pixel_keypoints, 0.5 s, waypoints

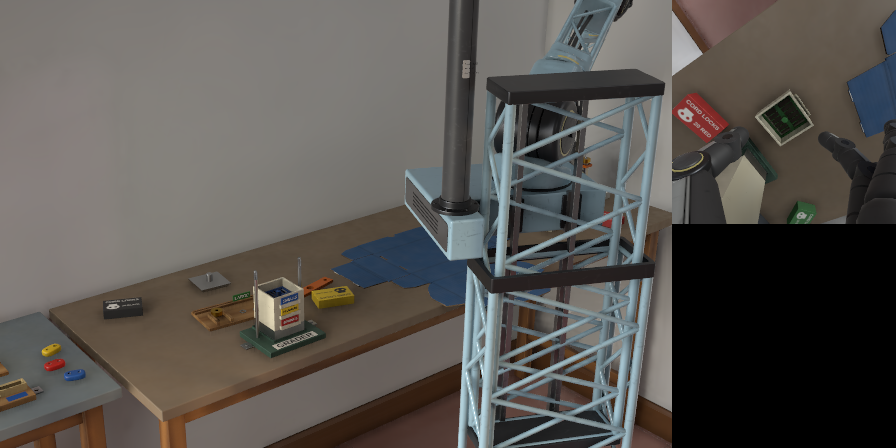R 606 -89 2792, 0 92 38, -100 4 -9, 94, tips 0 -60 176, 30 124 157, 0 58 178, -30 124 157. Base. Camera 1078, 0 -93 -38

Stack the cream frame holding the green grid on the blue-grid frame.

R716398502726451514699466490t500500500i500500500m500500500r500500500 B500500500
